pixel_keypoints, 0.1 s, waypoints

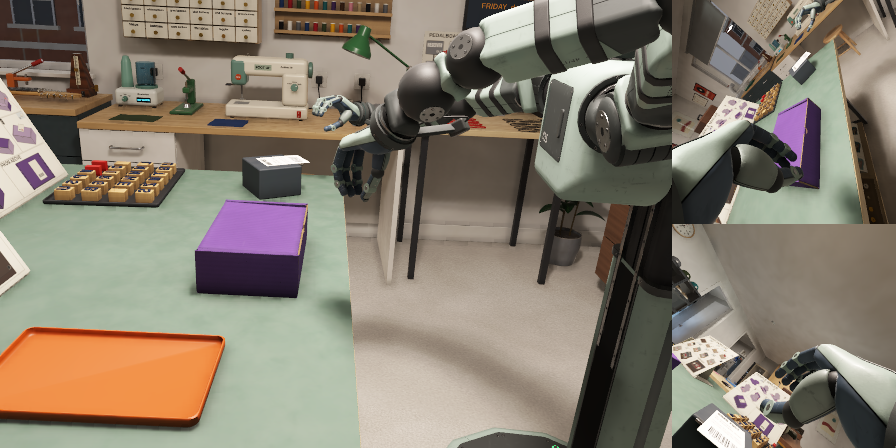R -30 -260 1441, -66 61 -44, -36 -77 -53, 30, tips 13 18 104, 18 60 105, 3 61 105, -10 61 103. L 36 -49 848, -13 88 46, 62 43 -66, 7, tips 13 -29 105, 17 -49 106, 3 -48 105, -11 -50 102. Base. Camera 442, 5 -93 -36

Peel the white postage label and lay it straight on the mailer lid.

R517308498490359500482330497t500500500i500501500m500500500r500501500 L535335496526456499517448496t500500500i500500500m500500500r500499500 B498499500
